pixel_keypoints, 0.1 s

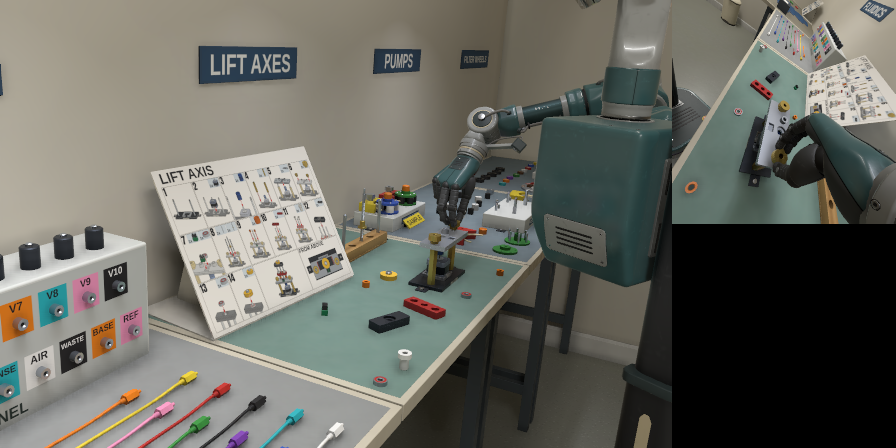R 263 -12 1481, -5 96 26, -69 15 -71, 18, tips 14 31 125, 24 63 125, 7 64 125, -11 43 56, -22 42 51. Base. Camera 504, 5 -96 -27

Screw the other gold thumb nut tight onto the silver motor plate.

R624411498622490493613491504t504515496i499492497m500493497r500500500l501499501 B500500500
